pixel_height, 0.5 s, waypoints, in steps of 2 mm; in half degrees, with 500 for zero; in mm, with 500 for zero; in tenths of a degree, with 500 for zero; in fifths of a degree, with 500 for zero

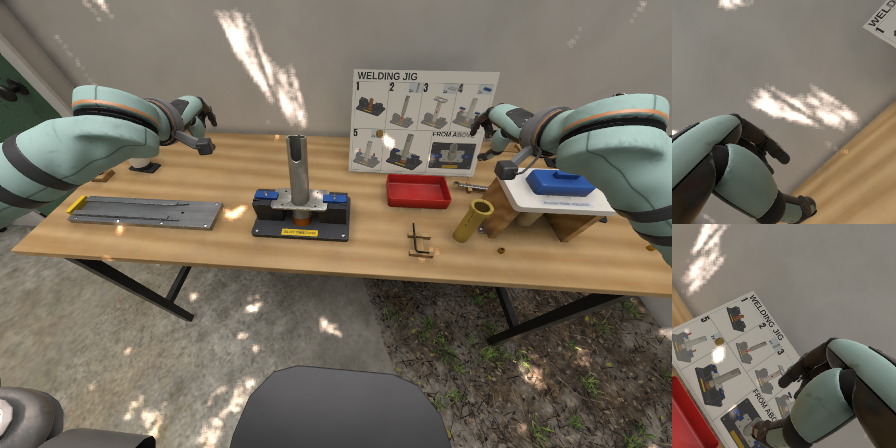R 270 261 392, 3 88 47, -17 -45 87, 24, tips 12 14 104, 13 65 105, 5 36 63. L -257 260 434, -1 89 46, 1 46 -89, 25, tips 13 -14 105, 13 -65 106, 6 -37 62. Base. Head 5 45. Camera 1352, -1 79 61, 100 1 0

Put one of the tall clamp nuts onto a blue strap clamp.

R476142546500500500501t500500500i500501500m500501499 L210133546500500500501t500501500i500500500m500500500 B500474500 E499501
